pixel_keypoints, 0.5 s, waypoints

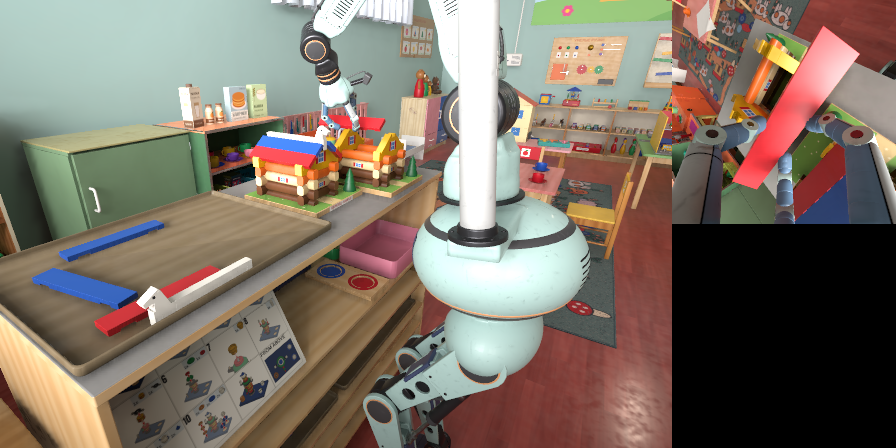R 37 -296 1093, 34 54 77, -45 81 -38, 51, tips 0 -31 147, 29 18 147, -30 18 147. Base. Camera 1197, 1 -92 -40

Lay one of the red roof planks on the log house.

R507325557524361549516381556t500519492i493487496m507487496
